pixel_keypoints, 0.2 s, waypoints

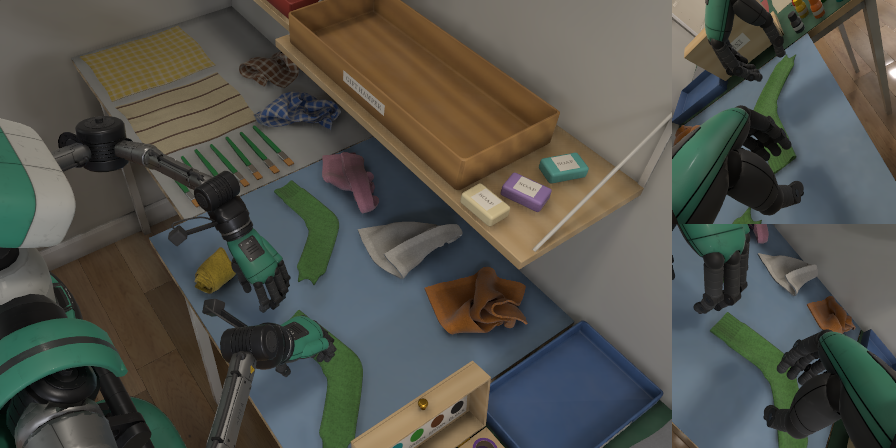R -66 232 1108, -1 67 74, 65 -56 51, 40, tips 15 19 124, 21 74 125, 4 75 125, -13 75 122, -27 77 109. L -151 137 1224, -1 66 75, -68 -55 48, 39, tips 15 -20 124, 21 -74 126, 4 -74 125, -13 -75 122, -28 -77 110. Base. Camera 1092, 1 -67 -75

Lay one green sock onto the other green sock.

R458642500450715502472683499t500500500i500500500m500500500r500501500l500501500 L414547500411593499429618501t500500500i500500500m500500500r500499500l500500500 B510487500
